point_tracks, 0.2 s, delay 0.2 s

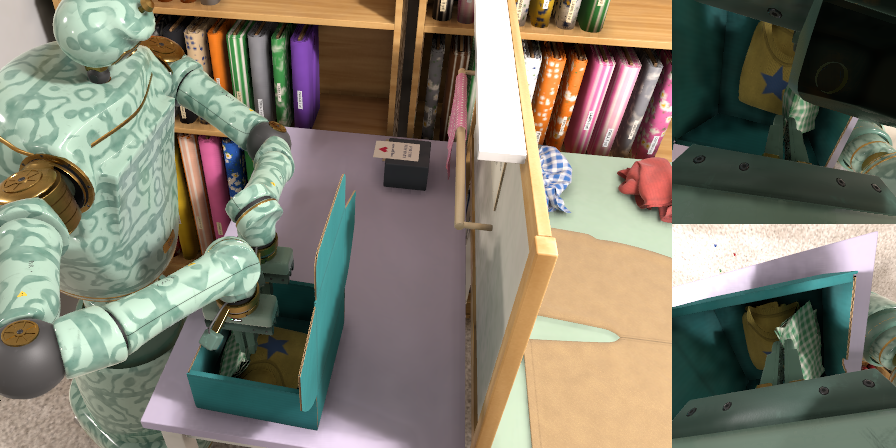R -150 208 1022, 2 70 71, -99 -10 12, 4. L -133 144 1093, 0 80 60, -99 -9 12, 5. Base. Camera 944, 0 -75 -66
0: (238.4, 301.3, 0.937)
1: (254.5, 344.7, 1.020)
2: (240.9, 342.9, 1.023)
10: (257.7, 251.3, 1.020)
11: (256.2, 300.6, 1.094)
12: (269.4, 302.1, 1.091)
base: (0.000, 0.000, 0.000)

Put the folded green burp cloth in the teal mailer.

0: (252.1, 313.6, 0.950)
1: (269.2, 355.5, 1.033)
2: (258.1, 354.4, 1.036)
10: (270.1, 263.3, 1.034)
11: (272.6, 311.9, 1.108)
12: (283.0, 312.7, 1.104)
